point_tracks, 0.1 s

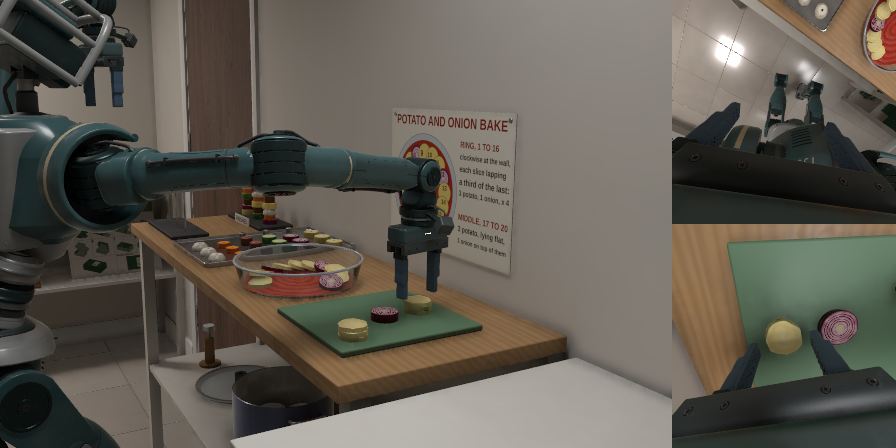R 148 118 1303, 0 98 19, -78 12 -61, 66. L -503 -266 1543, 0 98 19, 71 13 -69, 110. Base. Camera 420, 0 -98 -19
0: (417.5, 223.1, 1.281)
1: (432.6, 283.5, 1.330)
2: (399.1, 291.7, 1.277)
10: (99.1, 43.1, 1.520)
11: (117.8, 100.5, 1.498)
12: (88.6, 99.8, 1.587)
base: (0.000, 0.000, 0.000)

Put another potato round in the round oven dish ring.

0: (417.7, 229.4, 1.284)
1: (432.4, 289.6, 1.333)
2: (399.0, 297.8, 1.280)
10: (99.1, 43.1, 1.520)
11: (117.8, 100.6, 1.498)
12: (88.7, 99.9, 1.588)
